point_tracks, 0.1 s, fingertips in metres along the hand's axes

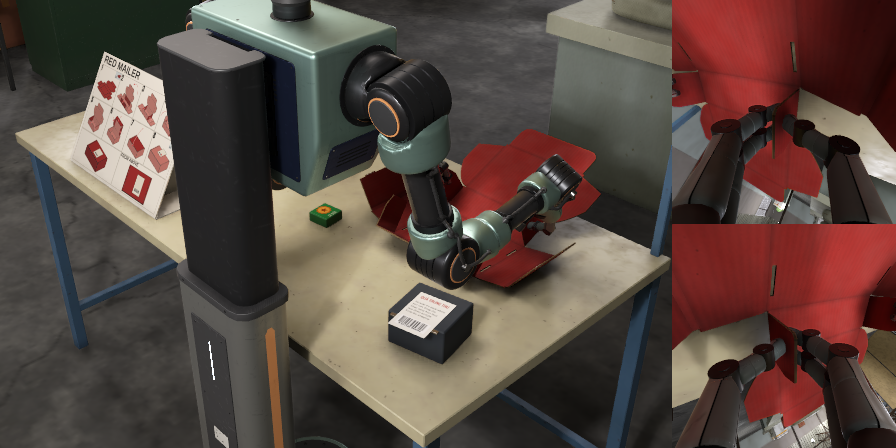R 414 -1 1854, -1 36 93, -75 -62 23, 0, tips 0 -6 143, 12 8 146, -12 8 147. L 245 -97 2017, 62 72 32, -42 -4 91, 0, tips 0 6 143, 12 -7 147, -12 -8 146. Base. Camera 1048, -3 -85 -52
0: (541.7, 201.1, 1.742)
1: (532.2, 225.6, 1.852)
2: (524.7, 219.8, 1.856)
3 thumb: (0.000, -0.006, 0.143)
4 index: (0.012, 0.008, 0.146)
5 middle: (-0.012, 0.008, 0.147)
10: (409.7, 142.7, 1.978)
11: (437.8, 181.4, 2.026)
12: (442.4, 181.3, 2.008)
13 thumb: (0.000, 0.006, 0.143)
14 index: (0.012, -0.007, 0.147)
15 middle: (-0.012, -0.008, 0.146)
base: (0.000, 0.000, 0.000)

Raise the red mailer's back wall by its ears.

0: (534.2, 210.9, 1.737)
1: (529.0, 229.8, 1.850)
2: (521.1, 224.4, 1.854)
3 thumb: (0.000, 0.016, 0.131)
4 index: (0.012, -0.014, 0.134)
5 middle: (-0.012, -0.016, 0.134)
10: (402.4, 151.6, 1.973)
11: (434.6, 185.7, 2.024)
12: (438.8, 186.1, 2.005)
13 thumb: (0.000, -0.016, 0.131)
14 index: (0.012, 0.017, 0.134)
15 middle: (-0.012, 0.013, 0.135)
